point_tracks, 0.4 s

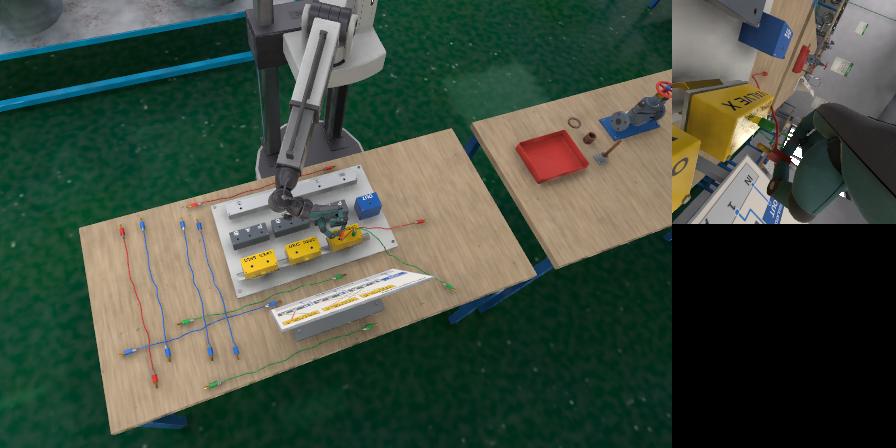R 21 35 1430, 57 82 5, 75 -54 39, 0, tips 18 36 104, 19 59 105, 7 33 72, -8 29 65, -17 31 58. Base. Camera 2276, 9 -43 -90
0: (320.3, 203.2, 1.424)
1: (339.2, 235.5, 1.426)
2: (343.8, 232.1, 1.433)
3: (0.018, 0.036, 0.104)
4: (0.019, 0.059, 0.105)
5: (0.007, 0.033, 0.072)
6: (-0.008, 0.029, 0.065)
7: (-0.017, 0.031, 0.058)
base: (0.000, 0.000, 0.000)

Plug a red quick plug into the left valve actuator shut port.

0: (321.1, 205.7, 1.437)
1: (339.8, 237.7, 1.438)
2: (344.4, 234.3, 1.446)
3: (0.018, 0.040, 0.100)
4: (0.020, 0.054, 0.103)
5: (0.007, 0.033, 0.071)
6: (-0.008, 0.029, 0.063)
7: (-0.016, 0.031, 0.058)
